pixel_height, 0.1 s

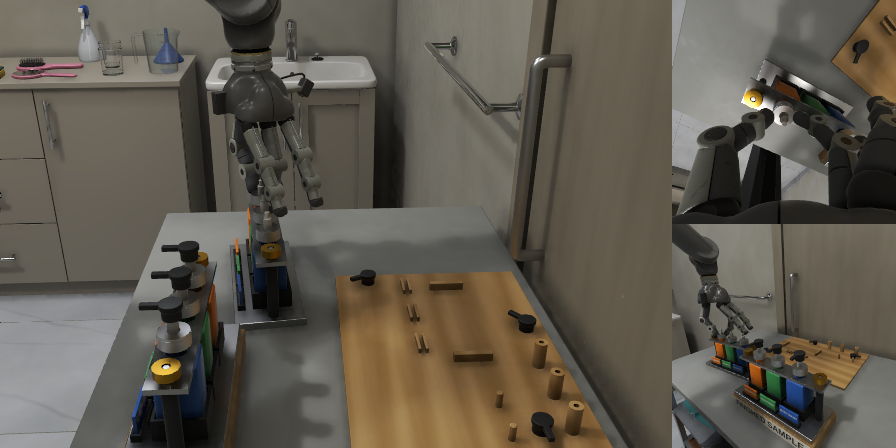R -117 394 1001, 2 100 -3, 56 -4 -83, 25, tips 0 -26 175, 30 111 167, 0 23 177, -30 113 167. Camera 537, 0 42 91, 100 0 0

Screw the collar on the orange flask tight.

R260184142500499500485t500504499i500502499m500495499r500500500
